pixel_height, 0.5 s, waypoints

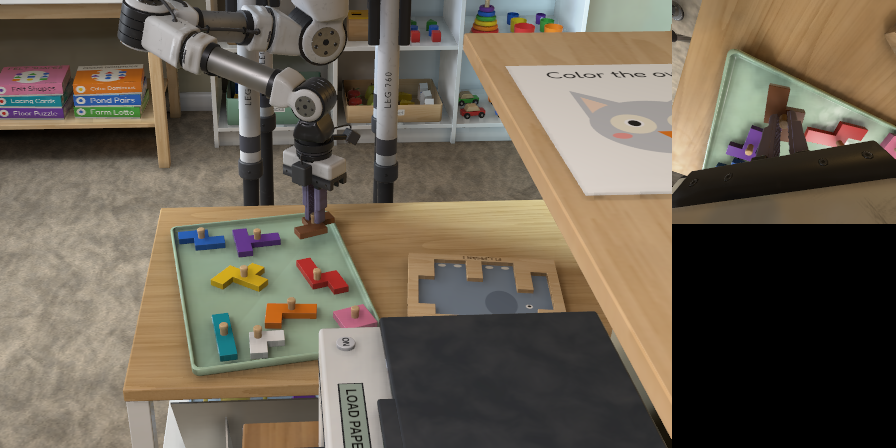R -31 834 1485, 1 100 -2, 78 -2 -63, 12. Base. Camera 903, 0 50 87, 100 -1 0

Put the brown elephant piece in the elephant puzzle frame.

R345214098500467501489 B500500500
